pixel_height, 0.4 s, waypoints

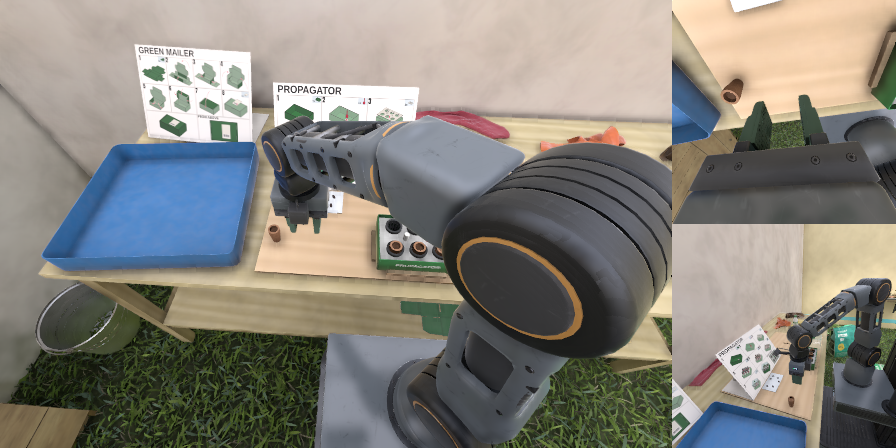R -61 461 339, 1 100 0, 100 -1 -6, 36. Base. Camera 553, 0 81 59, 100 0 0

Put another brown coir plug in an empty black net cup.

R270218084500500501500
